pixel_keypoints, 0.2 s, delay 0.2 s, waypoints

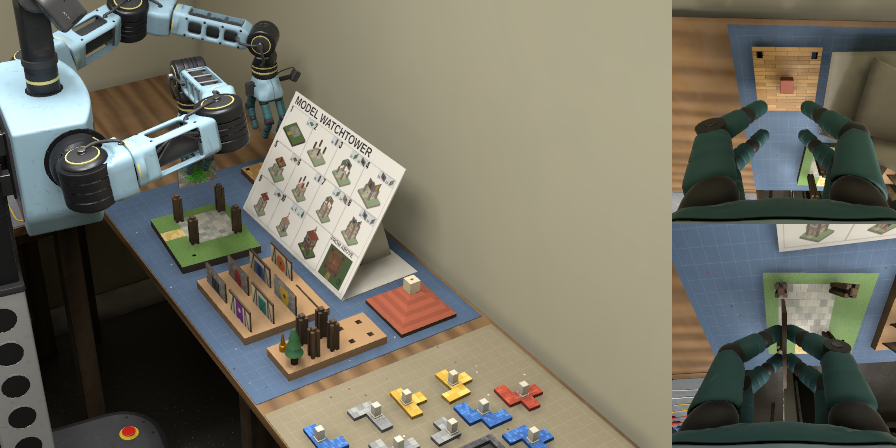R -308 -128 2331, 0 85 53, 46 47 -75, 0, tips 19 -6 129, 19 7 130, -19 6 130, -19 -6 130. L -163 -230 2501, 0 84 54, 52 46 -72, 34, tips 19 25 131, 19 -25 131, -19 -25 131, -19 25 131. Base. Camera 1305, 0 -84 -54

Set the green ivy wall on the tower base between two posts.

R355342503358412503361418503t500527481i500459463m500459463r500540463 L429284500437361499425346501t500500500i500500500m500500500r500500500 B500500500
